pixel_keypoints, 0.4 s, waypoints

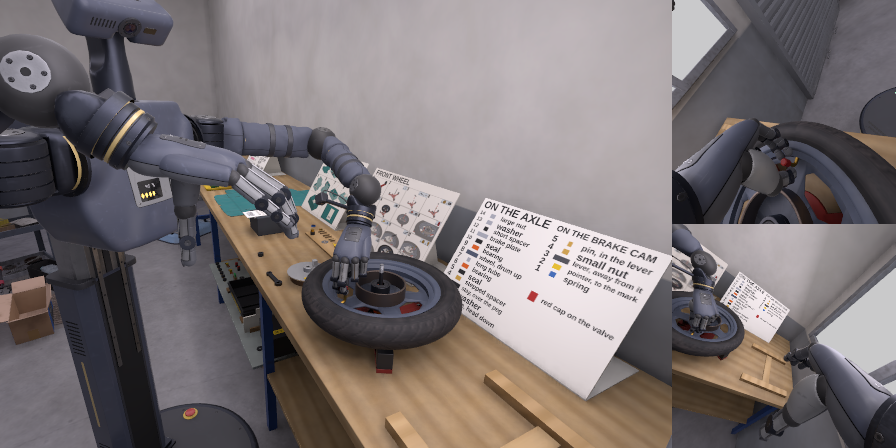R -111 17 411, 23 89 39, 93 -32 18, 96, tips 15 -11 124, 21 103 125, 4 105 126, -13 105 122, -28 103 103. L 18 137 808, -2 94 34, 30 -32 90, 17, tips 16 -31 124, 23 -63 125, 7 -64 125, -10 -41 63, -22 -40 56. Base. Camera 523, 2 -94 -34

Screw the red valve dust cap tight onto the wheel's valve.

R363366500t500500500i500501500m501500500r500501500l500500500 L508515500510583504505596496t500500500i500500500m500500500r500501503l501501503 B500500500
